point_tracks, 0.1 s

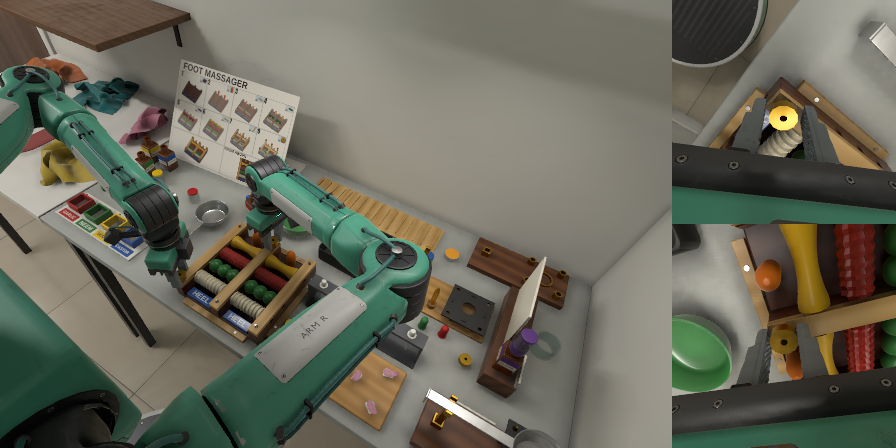R -156 41 928, -7 68 73, -59 56 -58, 26. L -352 114 842, -6 68 73, 2 -73 69, 35. Base. Camera 780, 6 -68 -73
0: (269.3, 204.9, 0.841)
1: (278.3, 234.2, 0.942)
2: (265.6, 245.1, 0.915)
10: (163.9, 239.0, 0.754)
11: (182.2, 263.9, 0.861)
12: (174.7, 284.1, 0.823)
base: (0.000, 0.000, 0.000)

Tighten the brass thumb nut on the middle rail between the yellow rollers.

0: (269.3, 204.8, 0.841)
1: (274.8, 237.2, 0.934)
2: (269.2, 241.9, 0.922)
10: (164.1, 239.0, 0.754)
11: (175.6, 264.9, 0.858)
12: (181.8, 282.9, 0.826)
